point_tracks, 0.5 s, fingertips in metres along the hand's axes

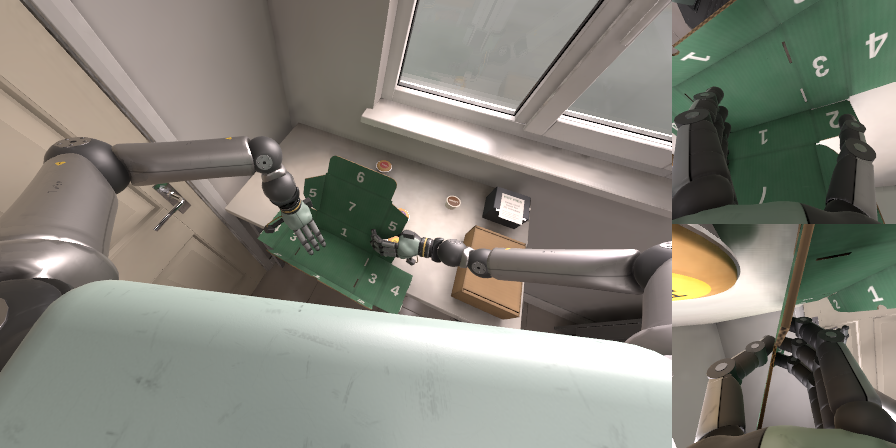R 128 46 744, -85 -15 50, -44 73 -53, 0, tips 0 -18 143, 23 4 148, 0 -2 143, -23 -9 141. L -99 19 725, 14 46 87, -53 -71 46, 126, tips 0 76 145, 23 -74 146, 0 -74 147, -23 -74 147. Base. Head 7 61. Camera 753, 0 -48 -88
0: (410.4, 243.9, 0.684)
1: (374.5, 234.5, 0.749)
2: (372.4, 239.1, 0.738)
3 thumb: (0.000, -0.018, 0.143)
4 index: (0.023, 0.004, 0.148)
5 middle: (0.000, -0.002, 0.143)
6 ring: (-0.023, -0.009, 0.141)
10: (293.1, 209.8, 0.620)
11: (294.4, 213.3, 0.759)
12: (315.5, 246.0, 0.691)
13 thumb: (0.000, 0.076, 0.145)
14 index: (0.023, -0.074, 0.146)
15 middle: (0.000, -0.074, 0.147)
16 ring: (-0.023, -0.074, 0.147)
base: (0.000, 0.000, 0.000)
head: (0.117, 1.066)

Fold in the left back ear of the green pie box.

0: (410.2, 244.6, 0.686)
1: (374.5, 235.3, 0.752)
2: (372.4, 239.9, 0.741)
3 thumb: (0.000, 0.006, 0.131)
4 index: (0.023, -0.014, 0.138)
5 middle: (0.000, -0.011, 0.138)
6 ring: (-0.023, -0.016, 0.137)
10: (323.5, 221.5, 0.636)
11: (309.0, 228.1, 0.763)
12: (345.8, 249.2, 0.722)
14 index: (0.023, -0.073, 0.147)
15 middle: (0.000, -0.073, 0.147)
